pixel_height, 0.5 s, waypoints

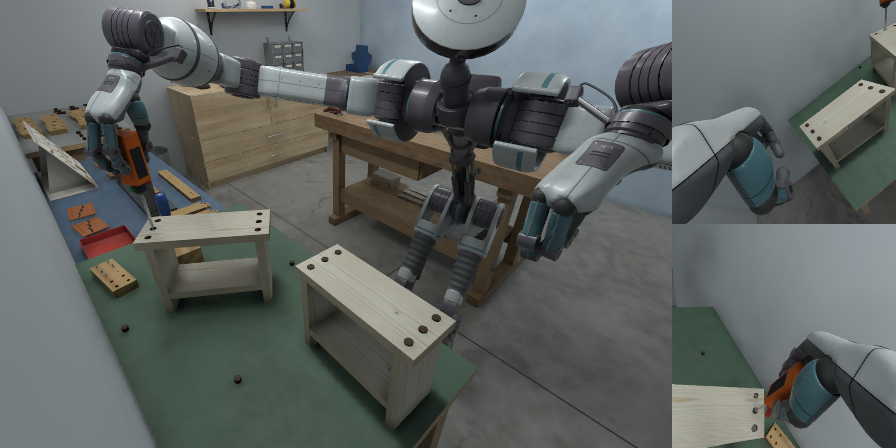R -417 263 667, -1 100 2, -32 2 -95, 36, tips 21 31 153, 30 88 154, 6 88 154. L 291 291 386, 0 100 0, 81 0 58, 6, tips 24 -39 133, 26 -78 136, 9 -54 93. Base. Camera 646, 0 53 85, 100 0 0

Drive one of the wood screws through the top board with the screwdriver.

R131158385500500500485t501522494i500487497m500492498 L544252355500500500499t500500500i499500500m500500500 B500500500
